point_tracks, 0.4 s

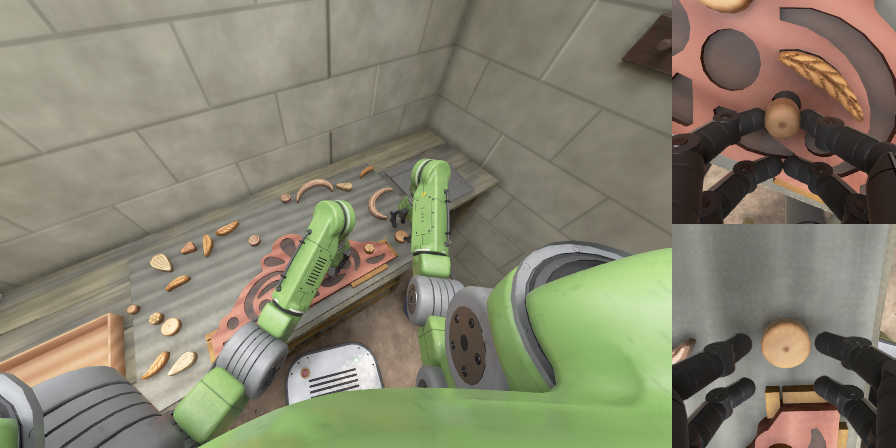R 238 18 777, 0 56 83, 49 72 -48, 44, tips 19 -30 147, 18 30 146, -18 30 146, -18 -31 146. L -6 129 698, 0 56 83, 55 -69 47, 21, tips 18 17 147, 18 -20 147, -18 -8 143, -18 7 143. Base. Camera 726, 0 -56 -83
0: (413.9, 206.7, 0.678)
1: (397.9, 221.5, 0.793)
2: (409.6, 235.0, 0.762)
3: (0.019, -0.030, 0.147)
4: (0.018, 0.030, 0.146)
5: (-0.018, 0.030, 0.146)
6: (-0.018, -0.031, 0.146)
10: (333.0, 246.2, 0.598)
11: (336.7, 259.5, 0.707)
12: (329.4, 269.7, 0.688)
13: (0.018, 0.017, 0.147)
14: (0.018, -0.020, 0.147)
15: (-0.018, -0.008, 0.143)
16: (-0.018, 0.007, 0.143)
base: (0.000, 0.000, 0.000)

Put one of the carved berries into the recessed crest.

0: (414.4, 206.8, 0.679)
1: (398.6, 221.7, 0.794)
2: (410.4, 235.0, 0.763)
3: (0.018, -0.030, 0.147)
5: (-0.018, 0.031, 0.146)
6: (-0.018, -0.030, 0.146)
10: (334.4, 246.3, 0.599)
11: (337.0, 261.4, 0.704)
12: (332.2, 267.8, 0.692)
13: (0.018, 0.009, 0.144)
14: (0.018, -0.008, 0.143)
15: (-0.018, -0.009, 0.143)
16: (-0.018, 0.008, 0.143)
